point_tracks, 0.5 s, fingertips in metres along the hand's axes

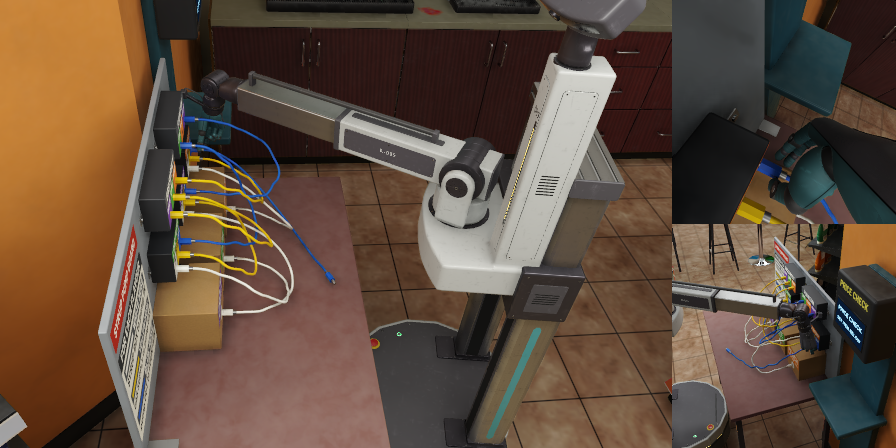R -426 -242 1911, -27 95 15, -7 -18 98, 24, tips 15 28 122, 24 67 123, 7 67 123, -9 31 77, -18 32 67. Base. Camera 2095, 6 -74 -66
0: (208.6, 108.8, 1.892)
1: (198.6, 146.5, 1.889)
2: (200.7, 145.7, 1.933)
3 thumb: (0.015, 0.028, 0.122)
4 index: (0.024, 0.067, 0.123)
5 middle: (0.007, 0.067, 0.123)
6 ring: (-0.009, 0.031, 0.077)
7 little: (-0.018, 0.032, 0.067)
base: (0.000, 0.000, 0.000)

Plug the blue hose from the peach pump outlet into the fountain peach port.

0: (209.2, 107.8, 1.892)
1: (199.3, 145.5, 1.890)
2: (201.2, 144.7, 1.931)
3 thumb: (0.015, 0.029, 0.122)
4 index: (0.024, 0.066, 0.123)
5 middle: (0.006, 0.066, 0.123)
7 little: (-0.018, 0.032, 0.071)
